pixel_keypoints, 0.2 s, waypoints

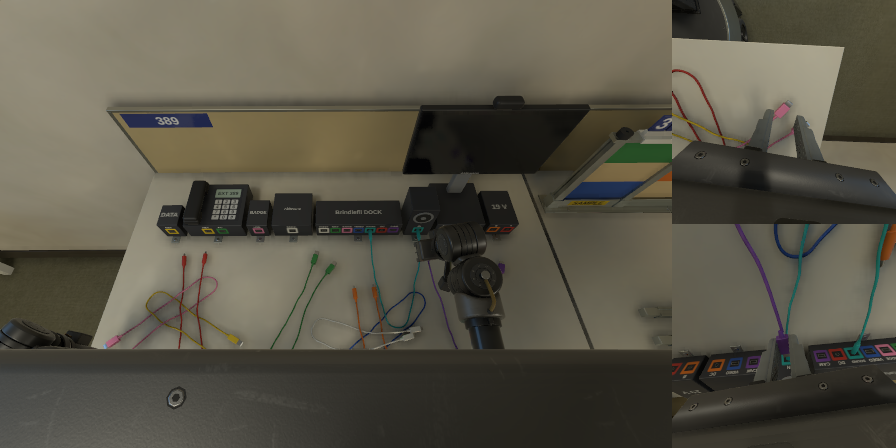R 244 77 816, -1 21 98, -99 13 -4, 15. L -530 309 691, 0 50 86, -98 -15 9, 30. Base. Head 0 60. Camera 829, 0 -50 -87

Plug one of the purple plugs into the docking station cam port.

R583515526575533518567533519 L223693500 B500500500 E500499
